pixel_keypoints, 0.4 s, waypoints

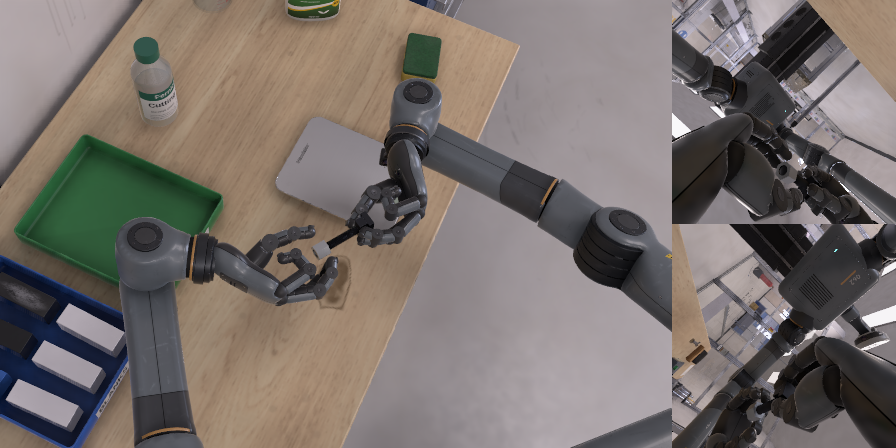R 34 4 1089, -77 48 -42, 63 71 -33, 7, tips 17 37 123, 25 61 124, 6 61 124, -14 43 57. L -27 35 1065, 83 -47 30, -54 -82 18, 35, tips 17 -21 123, 26 -72 125, 6 -73 124, -13 -40 67. Camera 1223, 8 -44 -89

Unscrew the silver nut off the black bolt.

R594460498521507502529509494t504523491i499486495m499490496r500500500 L403606499474514477485564520t500500500i500499500m500499500r500500500
